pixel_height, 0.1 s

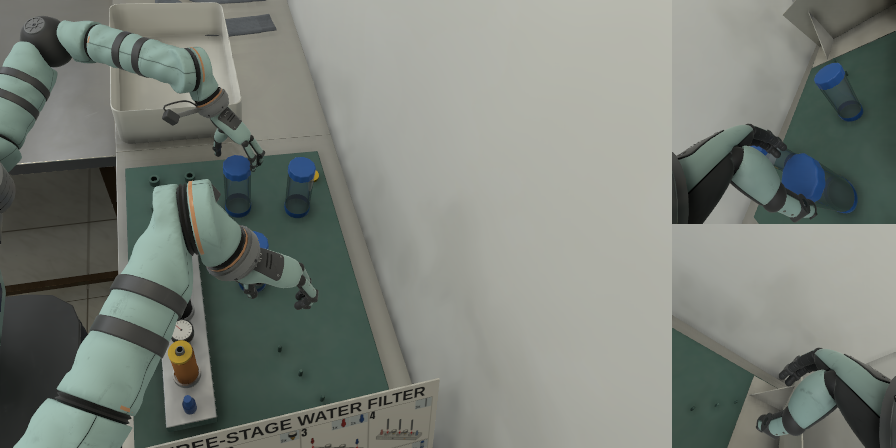R 7 624 314, 0 100 1, 100 0 -5, 50, tips 13 8 105, 17 71 106, 4 70 106. L -94 807 710, -1 100 -1, -94 0 34, 67, tips 13 1 105, 18 -79 105, 3 -79 105. Base. Camera 985, 11 81 57, 99 -14 0

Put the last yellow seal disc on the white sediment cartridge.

R276294361500500500501t500500500i500500500m500500500 L235158178500500500499t500500500i500499500m500500500 B500501500
